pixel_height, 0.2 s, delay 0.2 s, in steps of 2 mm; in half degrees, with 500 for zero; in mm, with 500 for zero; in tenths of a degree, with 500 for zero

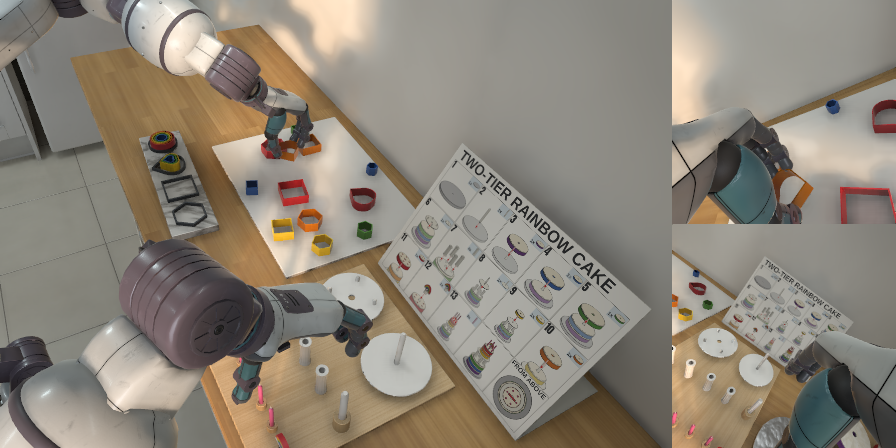R -14 583 352, 0 100 0, 84 0 54, 119, tips 21 -14 152, 30 130 154, 6 130 155. L -68 759 1026, 2 100 3, -69 3 -73, 41, tips 21 -26 153, 34 -88 154, 8 -88 154. Base. Camera 1711, 4 70 71, 100 -6 0

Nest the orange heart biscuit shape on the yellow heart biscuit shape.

R296362564500500500500t500500500i500500500 L252143476498556500485t501491498i499504500m500504499 B500500500
